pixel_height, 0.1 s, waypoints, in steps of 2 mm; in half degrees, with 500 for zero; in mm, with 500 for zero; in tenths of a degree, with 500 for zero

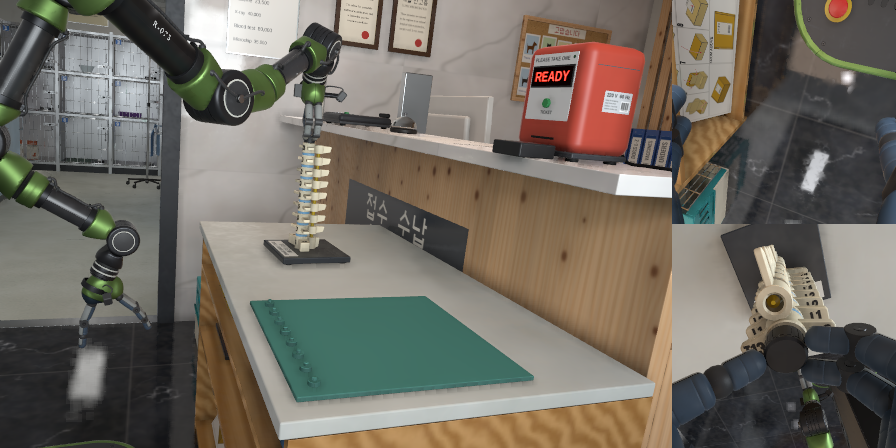R -61 78 1356, 0 100 -2, 20 -2 -98, 24, tips 0 -21 126, 12 22 131, -12 19 131. L -482 570 1211, 22 97 10, -87 24 -42, 126, tips 0 75 145, 12 -74 147, -12 -74 147. Base. Camera 1118, 2 21 98, 100 -9 0

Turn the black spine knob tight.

R308139520500500500500t500500500i500500500m500500500 L114331274501500499500 B500500500
